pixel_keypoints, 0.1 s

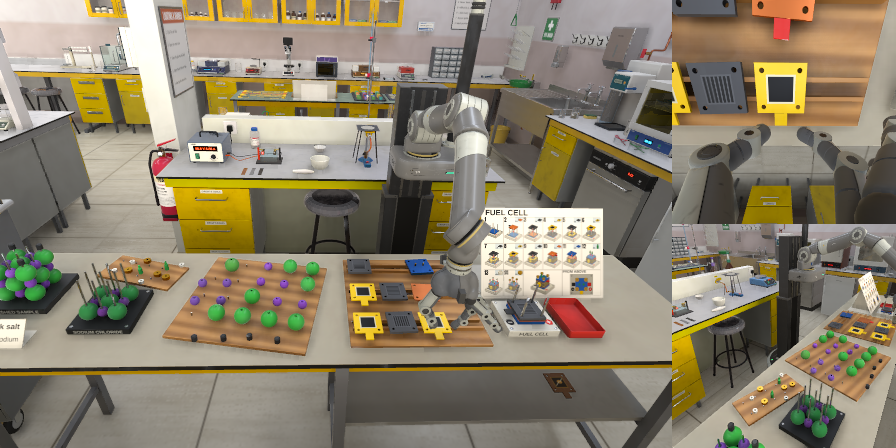R 289 259 977, -3 87 50, 100 3 1, 35, tips 0 -30 176, 30 124 157, 0 28 178, -30 125 157. Base. Camera 775, 3 -87 -49

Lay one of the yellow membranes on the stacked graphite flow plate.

R614595505597649502615648504t500500500i500500500m500500500r500500500 B500500500
